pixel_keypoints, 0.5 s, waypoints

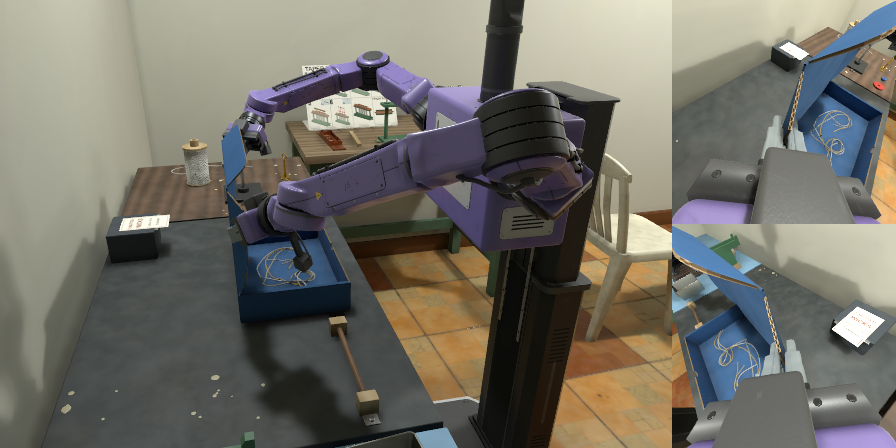R -258 -144 1306, -28 81 -52, -94 -12 32, 9. L -175 16 964, -60 21 78, 71 -31 63, 9. Base. Camera 626, 0 -91 -42

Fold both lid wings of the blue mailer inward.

R431364475401414490396411494 L459470553411503513405510512 B500500500
